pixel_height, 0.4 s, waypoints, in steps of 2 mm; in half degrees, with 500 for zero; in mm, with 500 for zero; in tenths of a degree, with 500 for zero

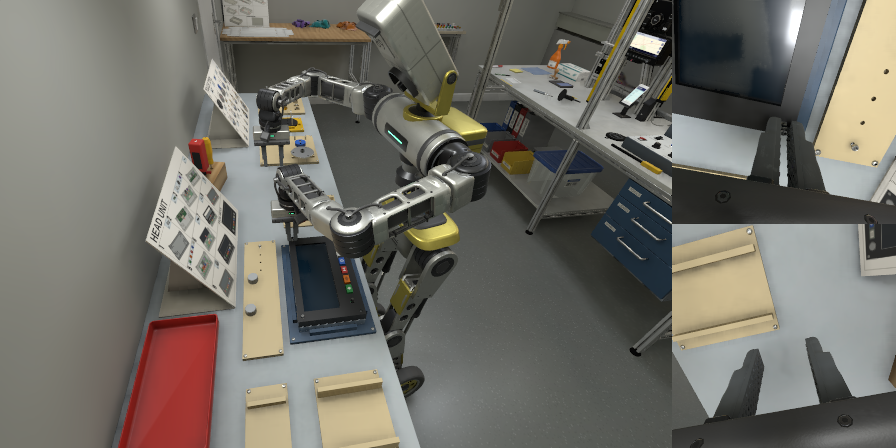R -177 613 1038, 0 100 0, -98 0 -18, 40. L -95 718 792, 0 100 0, -98 0 -18, 8. Base. Camera 1645, 3 64 77, 100 -5 0

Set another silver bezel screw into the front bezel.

R273161516500500500500 L292237460500500500492 B500500500
